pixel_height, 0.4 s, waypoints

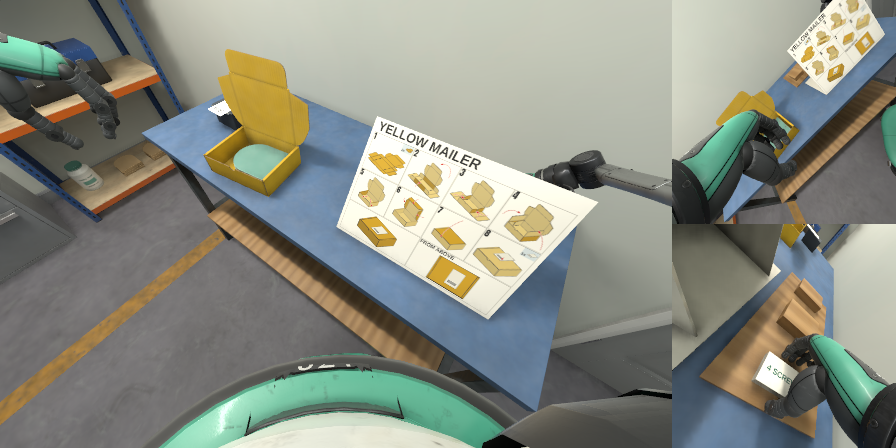R 452 541 446, 3 100 4, -80 0 59, 72, tips 15 3 125, 21 89 125, 4 91 125, -12 91 122, -27 92 108. L -353 209 305, 0 100 0, -77 0 -64, 26, tips 15 -26 124, 21 -67 125, 4 -68 125, -13 -68 121, -27 -70 109. Base. Head -5 52. Camera 563, 0 82 58, 100 -1 0

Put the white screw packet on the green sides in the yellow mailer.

R489206023500500500490t500505500i500493500m500493500r500494500l500492501 L089132355500500500499t500500500i500500500m500500500r500500500l500500500 B500500500
